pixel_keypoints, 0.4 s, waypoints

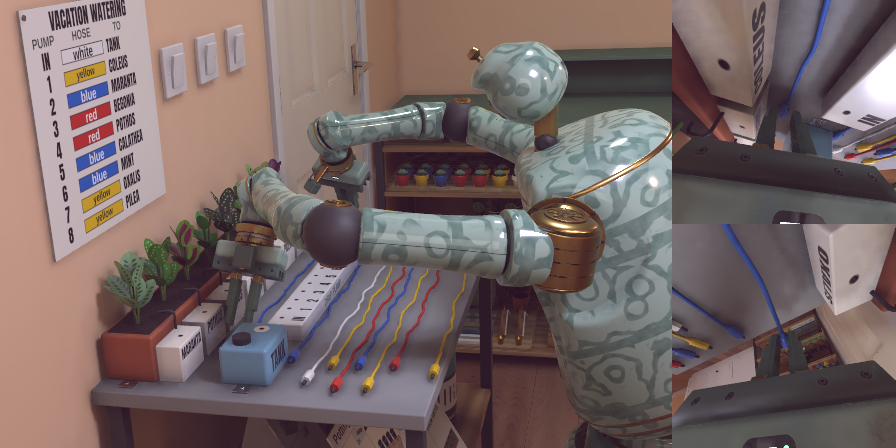R 30 -42 2092, 20 67 71, -88 -19 43, 12. L -156 153 1564, -18 97 -19, 96 14 -23, 19. Base. Camera 632, -6 -96 -29

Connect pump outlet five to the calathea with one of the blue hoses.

R502411500517471501508469499 L415559491411671491389665492 B500500500
